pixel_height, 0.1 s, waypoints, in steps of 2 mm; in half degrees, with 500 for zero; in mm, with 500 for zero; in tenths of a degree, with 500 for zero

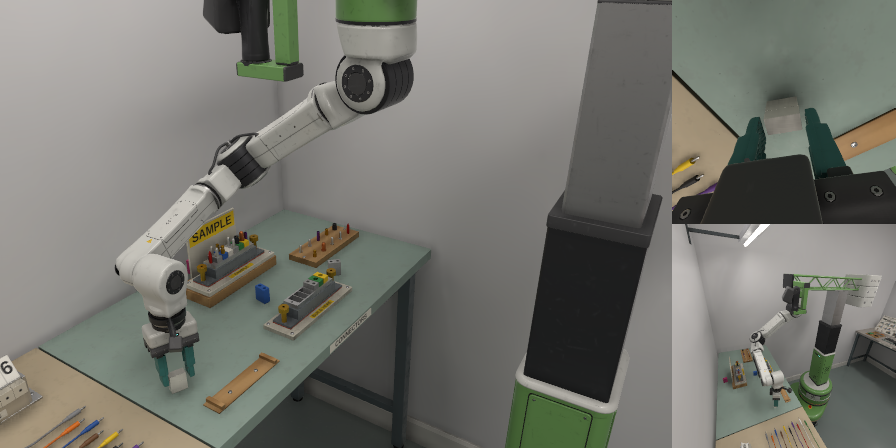R -327 769 929, 0 100 0, 83 0 56, 42. Base. Camera 1614, 0 43 90, 100 1 0

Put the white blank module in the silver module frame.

R176373421500502500500 B500500500
